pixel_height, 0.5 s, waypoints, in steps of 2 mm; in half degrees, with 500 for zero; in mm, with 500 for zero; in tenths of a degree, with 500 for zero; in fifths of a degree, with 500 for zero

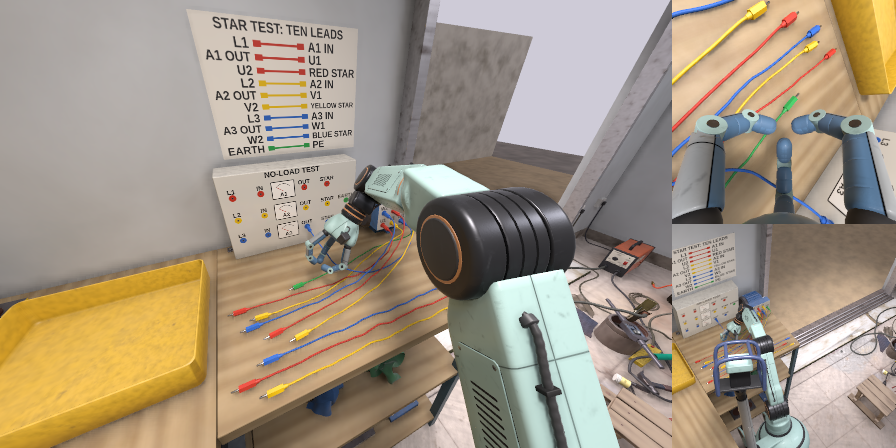R -48 392 452, -56 78 -29, -72 -28 63, 20, tips 0 -18 132, 16 9 132, -15 9 132. Base. Head -24 30. Camera 1307, 0 51 86, 100 0 0

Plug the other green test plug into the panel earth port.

R303269451504480500499t500500500i500500500m499500500 B500500500 E500500
